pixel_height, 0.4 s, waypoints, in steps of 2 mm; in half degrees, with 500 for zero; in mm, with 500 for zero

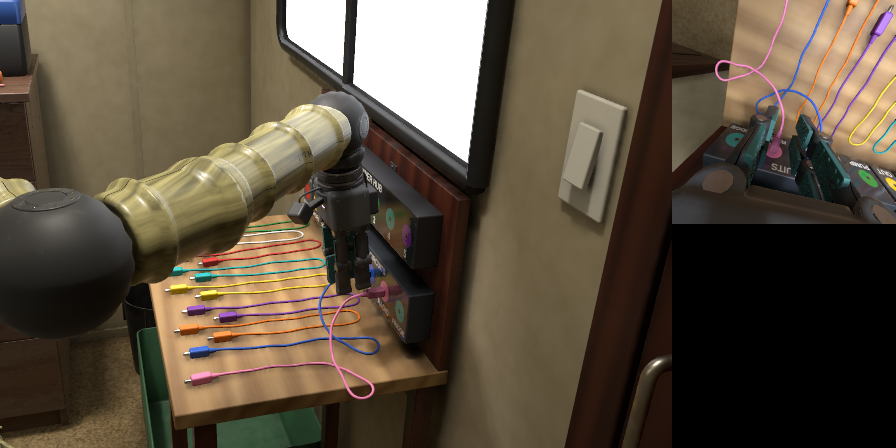R 39 497 939, 12 99 4, -35 0 94, 26. Camera 1366, 2 41 91, 100 -4 0

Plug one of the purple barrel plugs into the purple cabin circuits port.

R318218477500432500500
